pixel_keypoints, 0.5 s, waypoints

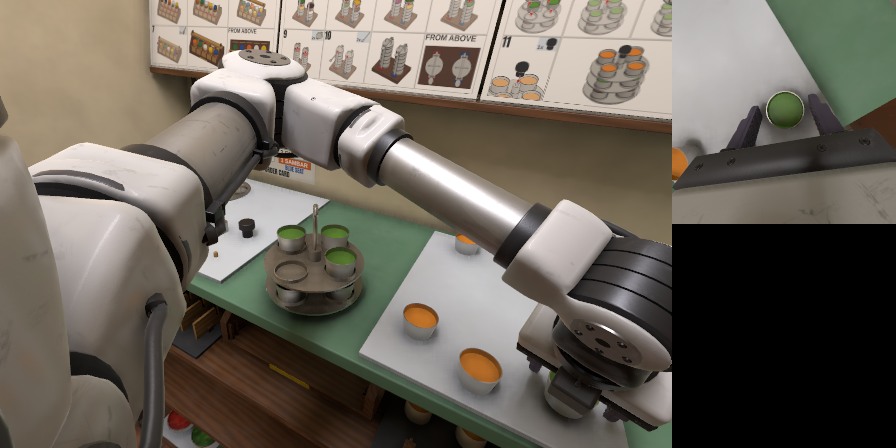R 271 183 366, 36 60 72, 65 38 -65, 66. Camera 364, 5 -88 -48

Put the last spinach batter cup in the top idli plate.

R757688500706711478765766524
